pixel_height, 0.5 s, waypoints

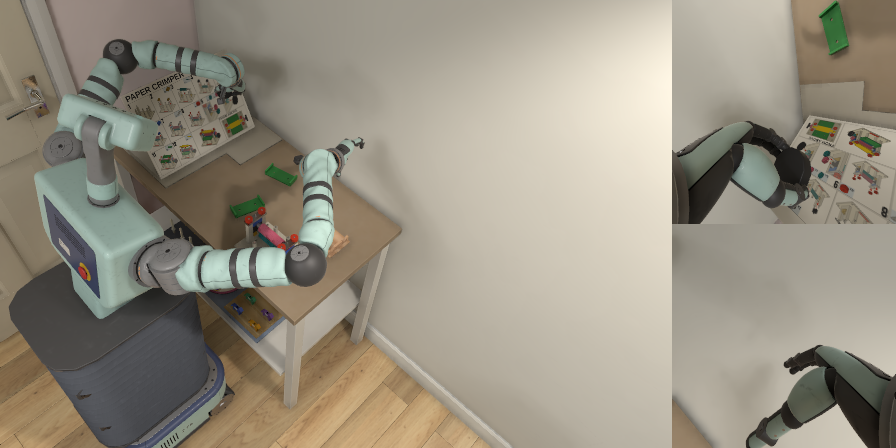R 131 1050 1074, 28 88 38, 52 -48 71, 81, tips 13 -10 103, 18 89 104, 3 90 105. L -250 1093 1384, -62 66 42, -77 -41 -50, 42, tips 13 -12 104, 20 -66 105, 5 -66 105. Base. Camera 1363, 7 78 62, 100 -9 0

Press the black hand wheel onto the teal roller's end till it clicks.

R348158313500500500500i500500500 L224090271500500500485t501481497i499510498m500510497 B458364470
